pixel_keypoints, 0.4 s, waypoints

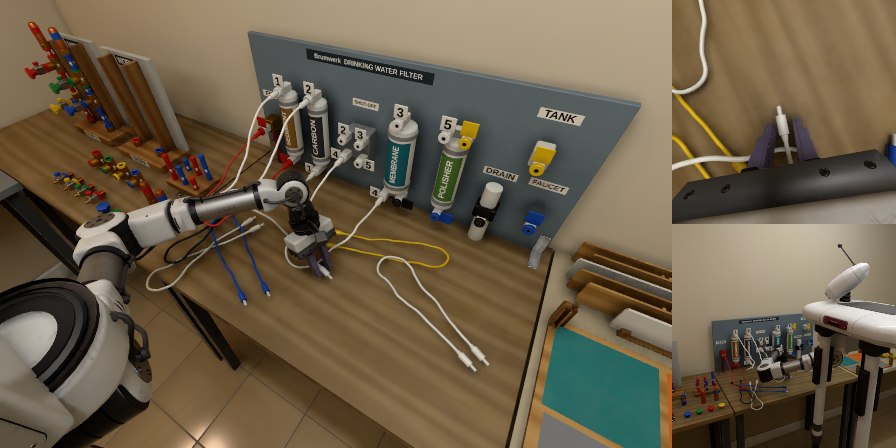R -34 108 815, 26 82 51, -72 52 -46, 25. Base. Camera 684, -4 -69 -72

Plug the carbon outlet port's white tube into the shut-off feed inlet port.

R471506505 B500500500
